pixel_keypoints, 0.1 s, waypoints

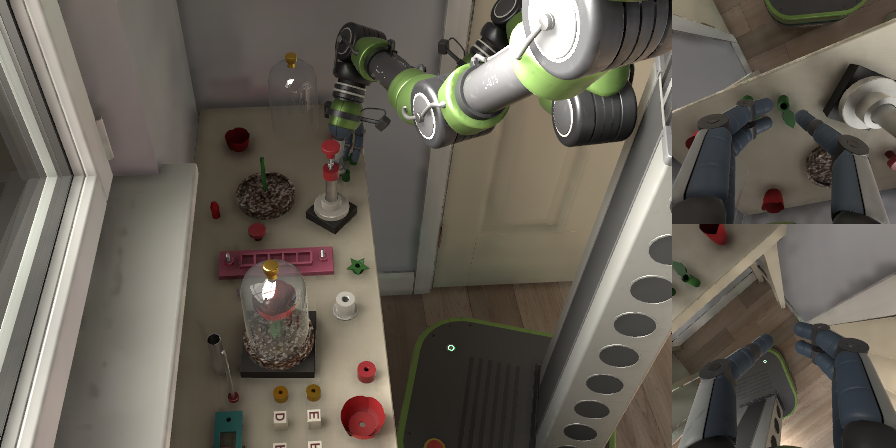R 220 -246 1528, -37 44 82, 52 -63 58, 22, tips 0 -20 145, 12 19 147, -12 19 147. L 20 -127 1472, 1 68 74, -40 68 -62, 24, tips 0 21 146, 12 -20 146, -12 -20 146. Base. Camera 1795, -1 -67 -74

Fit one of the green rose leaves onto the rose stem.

R634269500601329501608315499t500500500i500500500m500500500 L509351514503431513513408515t500500500i500500500m500500500 B500500500
